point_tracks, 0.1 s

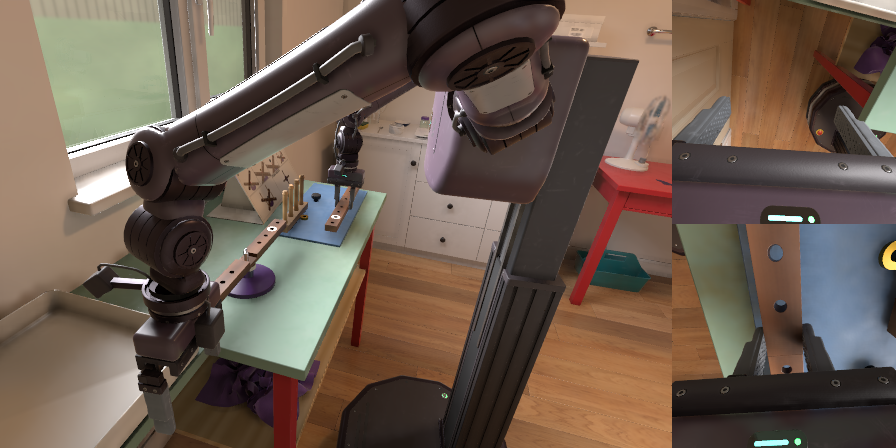R 26 -65 1276, -7 89 45, -97 -16 18, 36. L -184 199 493, -6 89 45, 16 -44 88, 110. Base. Camera 568, 7 -89 -45
0: (345.9, 168.4, 1.222)
1: (351.3, 204.6, 1.271)
2: (334.8, 202.0, 1.281)
10: (178.9, 304.9, 0.439)
11: (212.5, 343.6, 0.550)
12: (161.5, 426.0, 0.435)
base: (0.000, 0.000, 0.000)

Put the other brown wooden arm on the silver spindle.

0: (344.7, 157.6, 1.195)
1: (348.8, 194.6, 1.245)
2: (334.9, 192.7, 1.251)
10: (179.1, 305.2, 0.438)
11: (212.8, 343.7, 0.550)
12: (161.8, 426.3, 0.435)
